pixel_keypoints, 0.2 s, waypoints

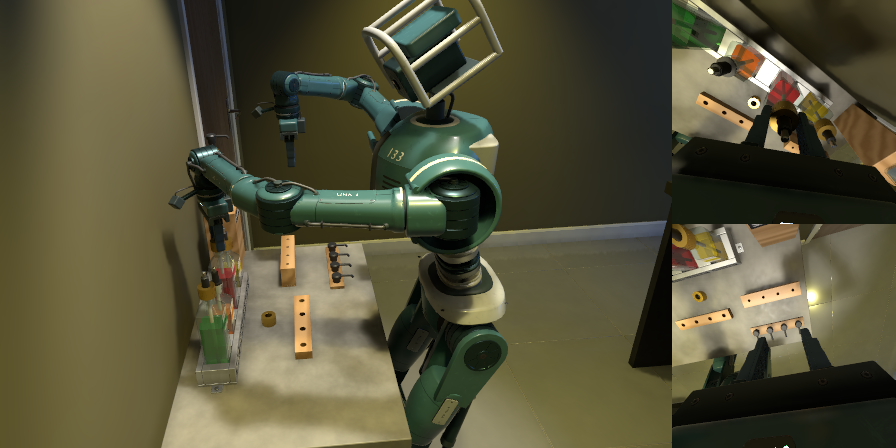R -125 -180 1475, 4 89 45, -8 -45 89, 46. L -285 44 1279, 3 89 45, -45 -39 80, 35. Base. Camera 821, -3 -89 -45

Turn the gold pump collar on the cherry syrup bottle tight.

R451339500 L375458500383523490381529510 B500500500
